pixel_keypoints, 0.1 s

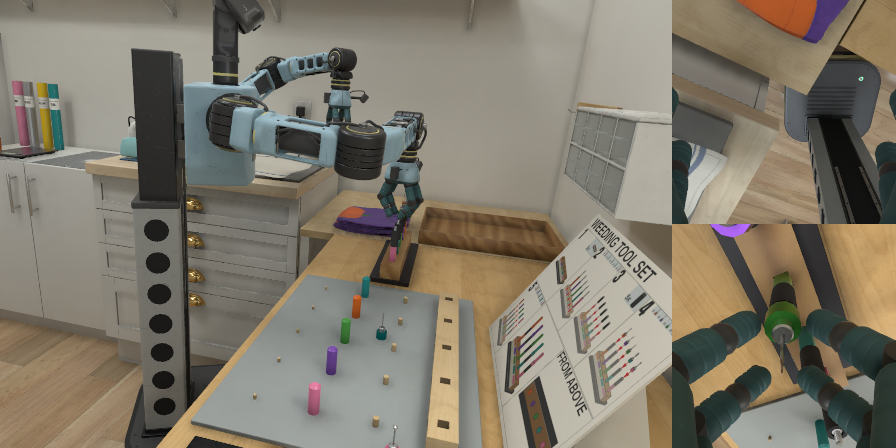R 161 -30 1218, -7 95 29, 80 23 -55, 24, tips 18 -20 131, 19 20 131, -19 16 130, -19 -16 130. L 4 -285 1492, -7 95 29, 21 30 -93, 112, tips 19 66 131, 19 -66 131, -19 -66 131, -19 66 131. Base. Camera 466, 6 -95 -29

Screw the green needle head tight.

R571413498556481486576483509t500500500i500500500m500504501r500497501 L503305500505368500496360500 B500500500
